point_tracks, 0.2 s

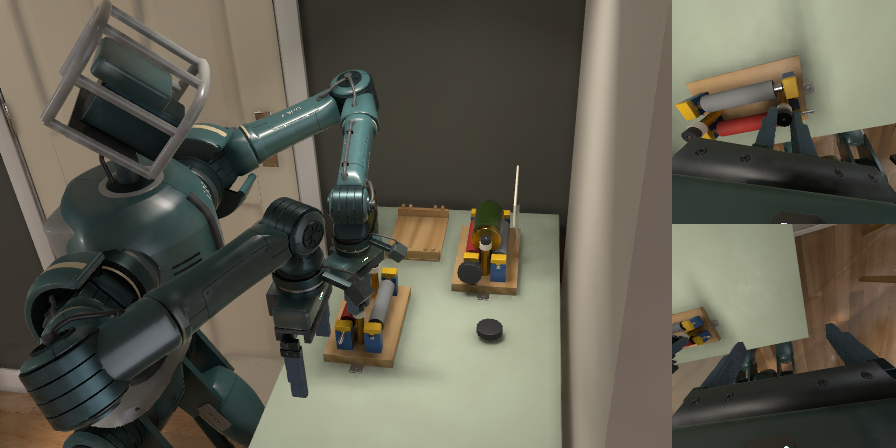R -33 179 1014, 9 85 53, -23 53 -81, 110. L 40 143 1354, 9 84 54, -63 46 -62, 20. Base. Camera 957, -9 -84 -53
0: (300.6, 284.5, 0.951)
1: (322.5, 324.8, 1.067)
2: (297.4, 389.9, 0.961)
10: (352.4, 247.6, 1.290)
11: (350.5, 308.1, 1.342)
12: (364.0, 296.6, 1.367)
base: (0.000, 0.000, 0.000)

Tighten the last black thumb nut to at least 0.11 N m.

10: (352.7, 246.7, 1.291)
11: (349.2, 304.2, 1.350)
12: (365.8, 298.6, 1.360)
